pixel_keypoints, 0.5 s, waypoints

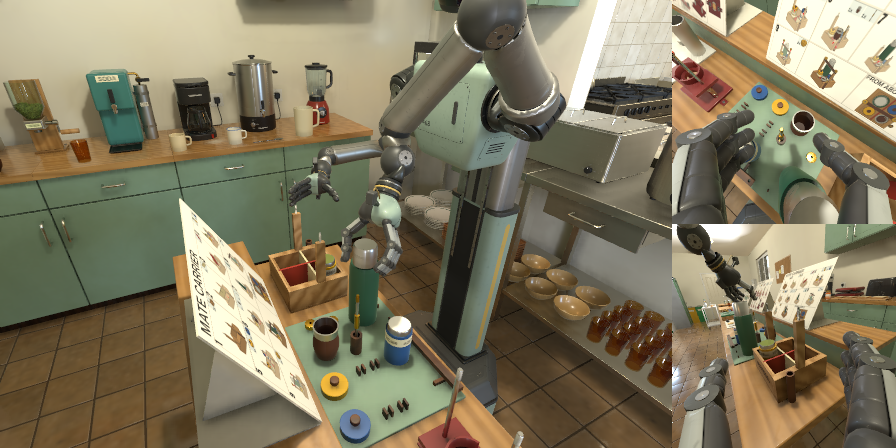R -73 -87 1187, -7 51 -86, -100 -3 7, 126, tips 0 -75 145, 23 74 147, 0 74 147, -23 74 147. L 59 78 763, -33 93 -15, -85 -23 47, 67, tips 0 43 145, 23 -42 146, 0 -42 146, -23 -42 147. Base. Camera 682, 0 -88 -48

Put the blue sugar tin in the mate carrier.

R481437500 L574529504541602498584619509t500500500i500500500m500500500r500500500 B500500500
